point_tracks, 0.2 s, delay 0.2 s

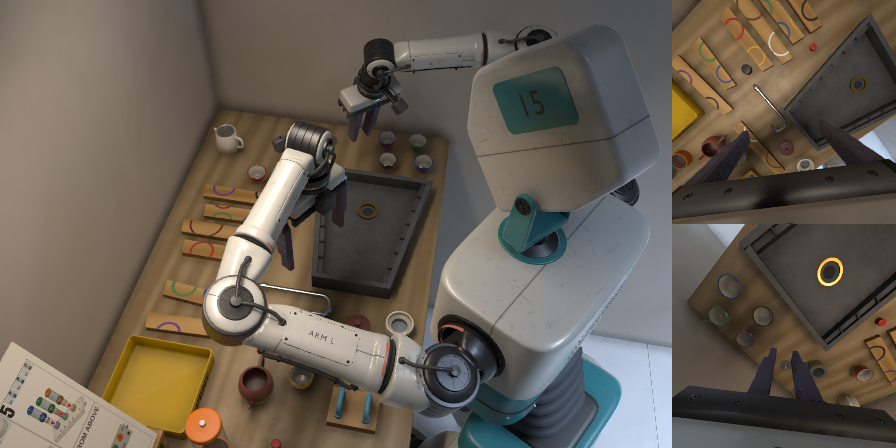R 56 -215 1518, -12 44 89, -86 40 -31, 27. L -43 32 1239, 0 63 78, 67 -58 46, 128. Base. Camera 1159, -1 -63 -78
0: (367.2, 99.8, 1.411)
1: (367.5, 127.5, 1.525)
2: (350.2, 134.7, 1.510)
10: (310.6, 198.6, 1.146)
11: (338.7, 217.7, 1.273)
12: (285.3, 263.3, 1.205)
base: (0.000, 0.000, 0.000)

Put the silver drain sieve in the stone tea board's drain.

0: (342.0, 98.5, 1.483)
1: (343.2, 121.8, 1.600)
2: (325.7, 127.5, 1.587)
10: (310.4, 198.7, 1.146)
11: (338.6, 217.7, 1.274)
12: (285.2, 263.4, 1.205)
